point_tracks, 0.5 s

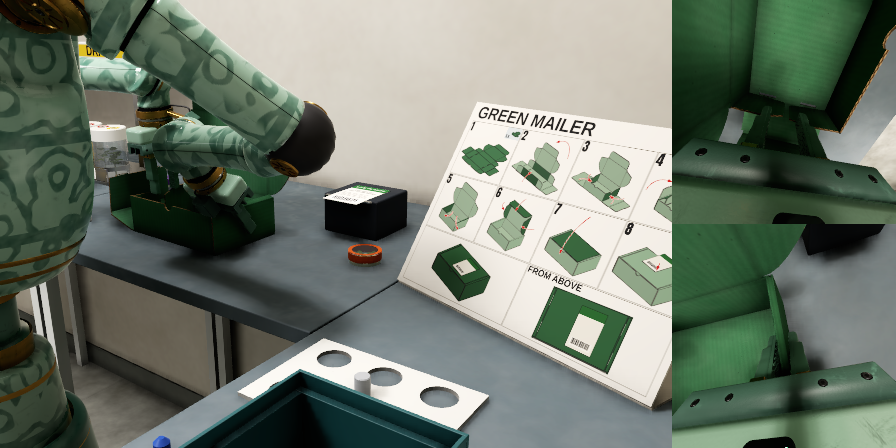R -165 1 1183, 37 61 70, 78 20 -59, 14. L -338 -78 1299, 4 94 34, -62 30 -73, 35. Base. Camera 392, -1 -95 -30
0: (209.5, 179.9, 1.098)
1: (236.7, 221.6, 1.193)
2: (250.0, 225.4, 1.173)
10: (155.5, 123.7, 1.258)
11: (152.4, 187.4, 1.279)
12: (175.0, 180.3, 1.320)
base: (0.000, 0.000, 0.000)

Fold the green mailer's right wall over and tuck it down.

0: (211.0, 182.1, 1.100)
1: (239.0, 224.3, 1.192)
2: (250.2, 227.4, 1.175)
10: (156.5, 128.7, 1.263)
11: (152.4, 192.1, 1.283)
12: (175.6, 185.0, 1.324)
